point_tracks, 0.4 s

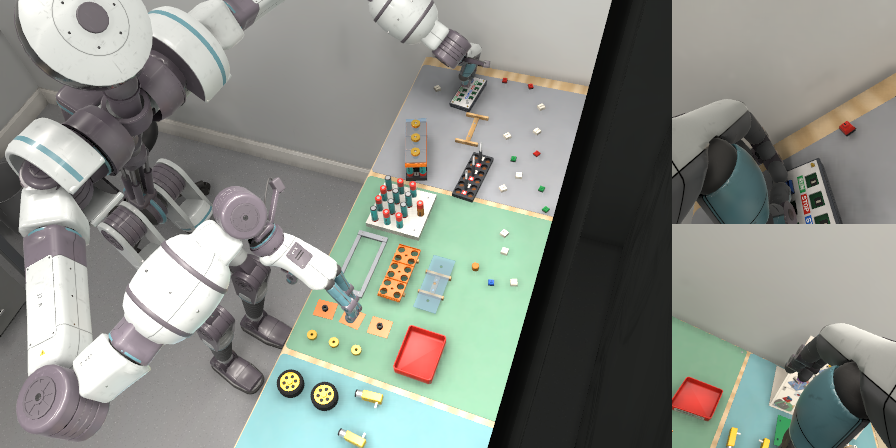R -26 133 1321, 14 56 82, 83 38 -40, 119, tips 21 -14 152, 30 130 154, 6 130 155. L 410 -445 2118, 15 56 82, -36 80 -48, 0, tips 24 -47 133, 28 -68 135, 9 -55 81. Base. Camera 1558, -14 -56 -82
0: (310.7, 259.6, 1.224)
1: (292.0, 277.2, 1.349)
2: (351.7, 307.5, 1.293)
3: (0.021, -0.014, 0.152)
4: (0.030, 0.130, 0.154)
5: (0.006, 0.130, 0.155)
10: (468.8, 48.7, 2.020)
11: (467.4, 80.7, 2.114)
12: (469.1, 76.2, 2.123)
13: (0.024, -0.047, 0.133)
14: (0.028, -0.068, 0.135)
15: (0.009, -0.055, 0.081)
base: (0.000, 0.000, 0.000)

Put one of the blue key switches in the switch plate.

0: (312.9, 258.5, 1.224)
1: (293.9, 276.2, 1.350)
2: (353.6, 306.5, 1.294)
10: (469.5, 49.7, 2.023)
11: (467.6, 81.6, 2.116)
12: (469.3, 77.0, 2.126)
13: (0.026, -0.057, 0.128)
14: (0.030, -0.059, 0.130)
15: (0.009, -0.056, 0.079)
